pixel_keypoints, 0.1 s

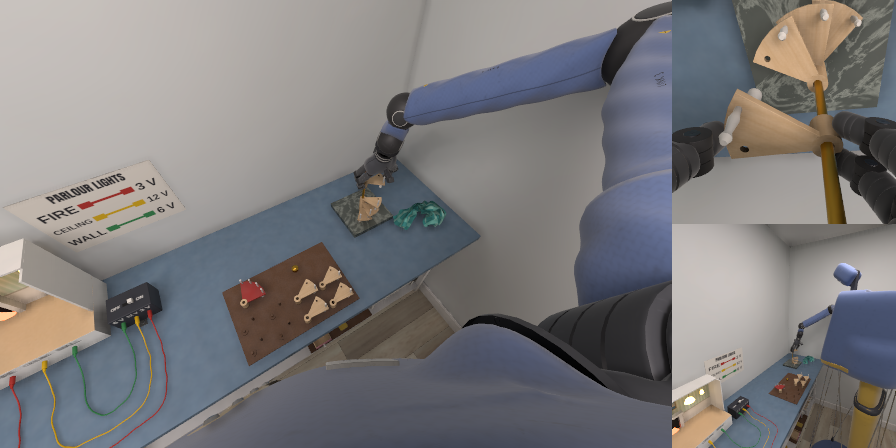R 144 -175 1022, -6 26 96, -95 29 -14, 77, tips 0 -54 176, 15 46 178, -15 45 178. Base. Head -14 54. Camera 934, 0 -58 -82

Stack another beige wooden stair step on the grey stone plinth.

R541424532544438529525446531t500510499i500492499m500492499 B500500500
